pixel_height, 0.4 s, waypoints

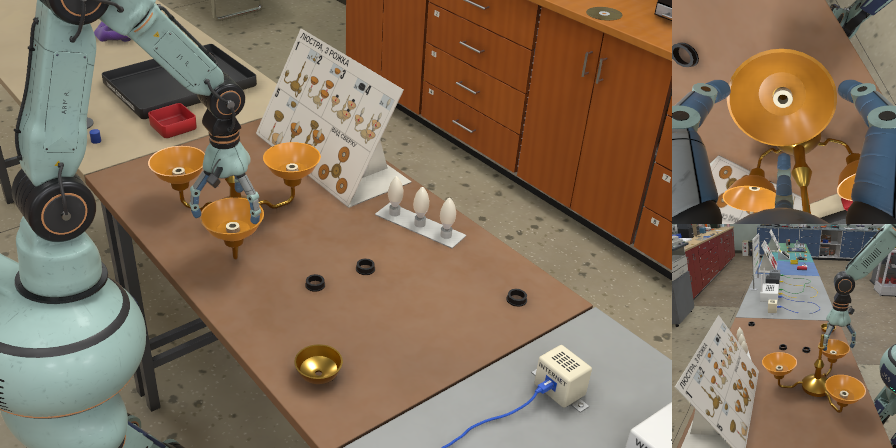R -216 1000 1460, 0 100 0, -77 0 64, 121, tips 0 -69 147, 60 34 147, -59 34 147. Base. Camera 1150, 0 58 81, 100 0 0

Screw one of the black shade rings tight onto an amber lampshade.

R227187184500492501471t500510500i484491500m516490500
